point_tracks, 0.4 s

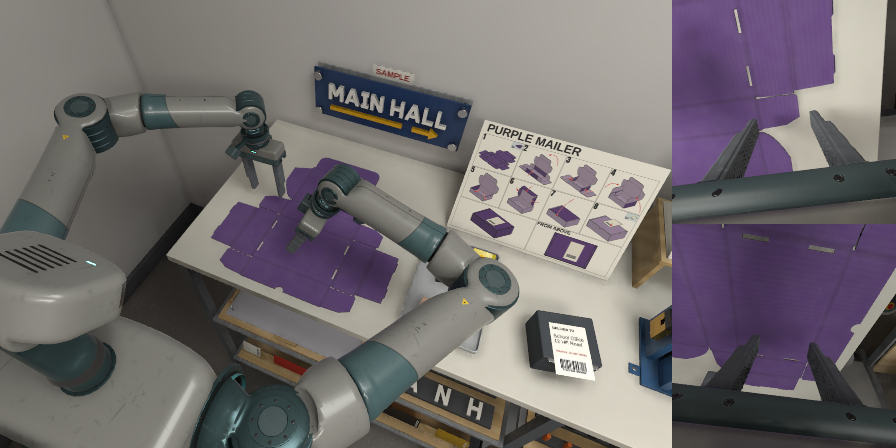R -95 31 1049, -40 42 82, -40 72 -57, 70. L -192 -103 1163, 3 63 78, -92 -29 27, 75. Base. Camera 924, 1 -61 -79
0: (314.5, 214.5, 0.951)
1: (305.4, 222.4, 1.074)
2: (289.5, 248.7, 1.023)
10: (259.4, 154.1, 1.070)
11: (252.4, 181.9, 1.176)
12: (281.9, 190.8, 1.150)
base: (0.000, 0.000, 0.000)

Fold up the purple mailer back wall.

0: (314.8, 219.3, 0.959)
1: (305.7, 226.5, 1.083)
2: (290.0, 252.9, 1.032)
10: (259.7, 157.1, 1.075)
11: (252.9, 184.5, 1.182)
12: (282.2, 193.4, 1.155)
